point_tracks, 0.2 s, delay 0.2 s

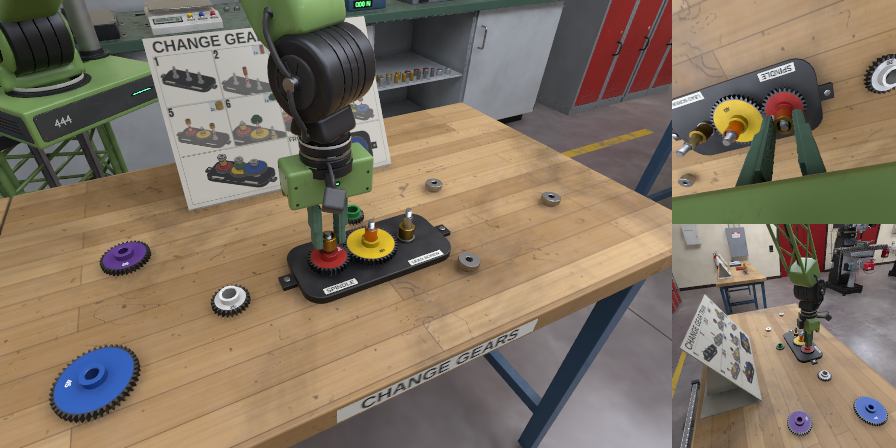R -11 28 578, 2 79 61, -93 24 -29, 23. Base. Camera 1279, -2 -79 -61
0: (325.0, 169.7, 0.504)
1: (341.2, 238.6, 0.584)
2: (313.7, 246.2, 0.571)
base: (0.000, 0.000, 0.000)

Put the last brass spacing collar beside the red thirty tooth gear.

0: (325.1, 176.0, 0.510)
1: (334.1, 245.4, 0.586)
2: (321.3, 249.0, 0.580)
